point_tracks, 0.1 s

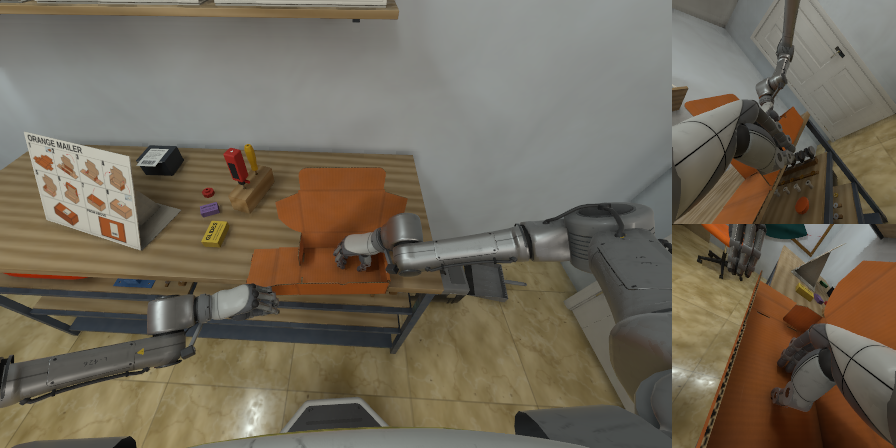R 47 128 788, -5 63 78, -95 -27 16, 34, tips 15 26 134, 25 76 135, 6 76 135, -12 76 131. L -166 223 682, 59 34 73, -75 56 35, 0, tips 18 -45 134, 25 -56 136, 6 -54 135, -11 -55 131. Base. Head -3 50. Camera 1505, 0 -64 -77
0: (354.7, 242.7, 0.694)
1: (359.1, 267.7, 0.784)
2: (342.1, 262.5, 0.792)
3: (0.015, 0.026, 0.134)
4: (0.025, 0.076, 0.135)
5: (0.006, 0.076, 0.135)
6: (-0.012, 0.076, 0.131)
10: (231.3, 302.4, 0.594)
11: (269.1, 309.6, 0.685)
12: (274.2, 306.3, 0.678)
13: (0.018, -0.045, 0.134)
14: (0.025, -0.056, 0.136)
15: (0.006, -0.054, 0.135)
16: (-0.011, -0.055, 0.131)
base: (0.000, 0.000, 0.000)
head: (-0.051, 0.871)

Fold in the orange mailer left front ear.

0: (355.6, 246.0, 0.704)
1: (359.1, 270.5, 0.794)
2: (342.1, 265.0, 0.802)
3: (0.015, 0.025, 0.135)
5: (0.006, 0.077, 0.136)
10: (233.8, 287.2, 0.617)
11: (270.0, 296.2, 0.708)
12: (275.0, 292.8, 0.701)
13: (0.018, -0.048, 0.133)
14: (0.025, -0.052, 0.135)
head: (-0.053, 0.871)
